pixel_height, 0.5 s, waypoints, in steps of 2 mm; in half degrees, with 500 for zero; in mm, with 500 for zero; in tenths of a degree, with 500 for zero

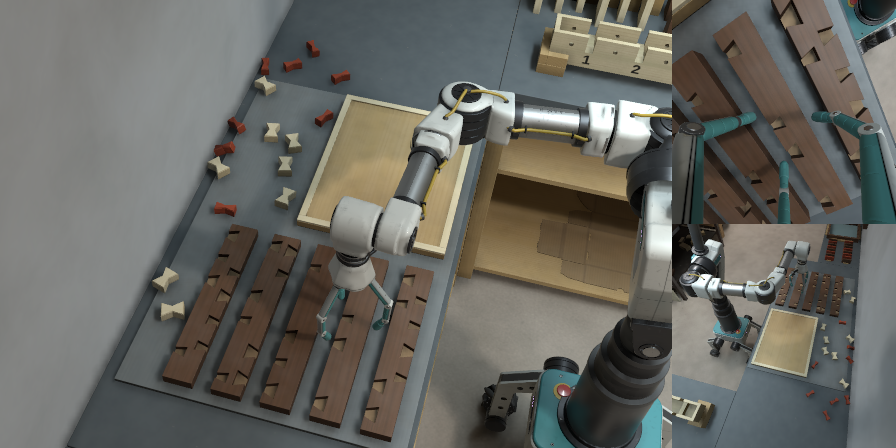R 57 1407 911, 0 100 0, 25 0 -97, 96, tips 0 -55 200, 47 27 200, -47 27 200. Base. Camera 2259, 2 78 63, 100 -2 0

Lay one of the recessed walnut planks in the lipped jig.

R347326411500501500484t500510500i493496500m507496500 B500500500
